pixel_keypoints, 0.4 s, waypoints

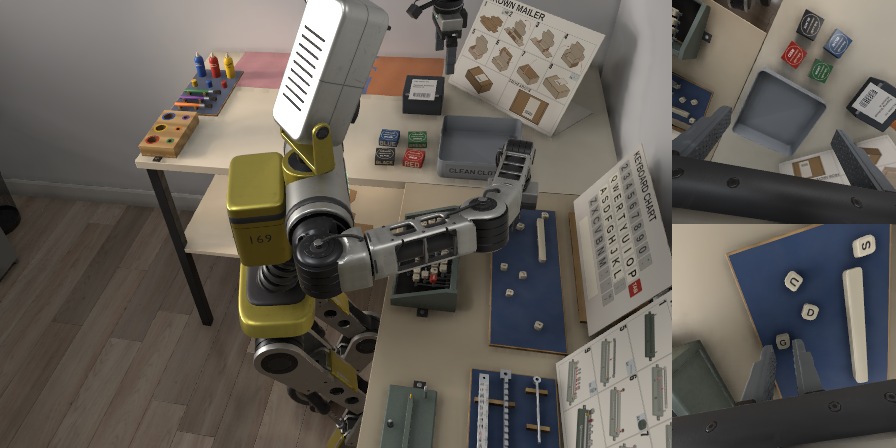R 406 1 1433, 7 72 69, 97 12 -22, 20. L 265 -408 1468, 7 72 69, -7 -68 73, 110. Base. Camera 1051, -7 -72 -69

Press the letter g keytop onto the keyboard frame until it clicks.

R674449507658504507676508507 L610179500 B500500500
